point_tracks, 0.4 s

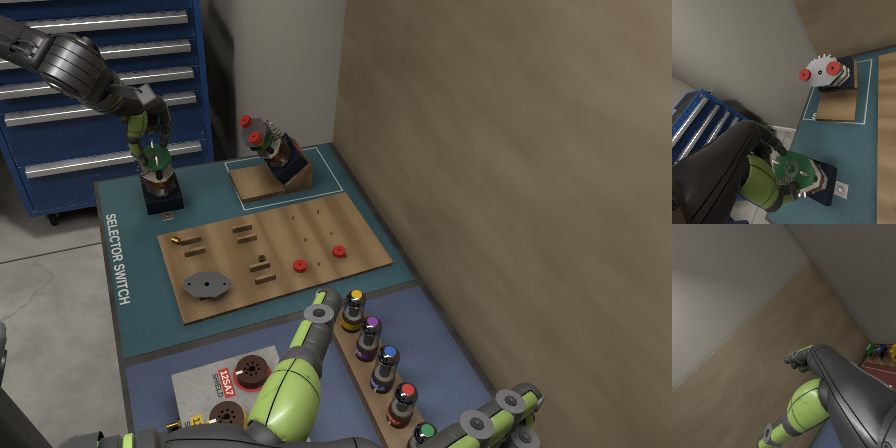R 43 71 291, 54 -43 72, 83 39 -39, 96, tips 15 -12 123, 21 106 124, 4 106 125, -13 107 122, -28 104 102. L -316 -128 927, -6 73 68, -37 62 -70, 25, tips 15 -20 124, 15 -76 125, 6 -45 63, -10 -43 56, -22 -42 51. Base. Camera 684, 9 -72 -69
0: (276.7, 545.7, 0.205)
1: (325.7, 305.1, 0.314)
2: (517.8, 410.4, 0.268)
3: (0.015, -0.012, 0.123)
4: (0.021, 0.106, 0.124)
5: (0.004, 0.106, 0.125)
6: (-0.013, 0.107, 0.122)
7: (-0.028, 0.104, 0.102)
10: (139.1, 85.7, 0.845)
11: (143.8, 155.5, 0.911)
12: (159.7, 141.9, 0.943)
13: (0.015, -0.020, 0.124)
14: (0.015, -0.076, 0.125)
15: (0.006, -0.045, 0.063)
16: (-0.010, -0.043, 0.056)
17: (-0.022, -0.042, 0.051)
base: (0.000, 0.000, 0.000)

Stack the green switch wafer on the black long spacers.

0: (276.5, 546.0, 0.204)
1: (325.6, 305.2, 0.313)
2: (517.7, 410.5, 0.268)
10: (139.8, 87.2, 0.848)
11: (147.1, 154.4, 0.919)
12: (157.7, 145.4, 0.940)
13: (0.016, -0.039, 0.119)
14: (0.017, -0.057, 0.121)
16: (-0.010, -0.042, 0.056)
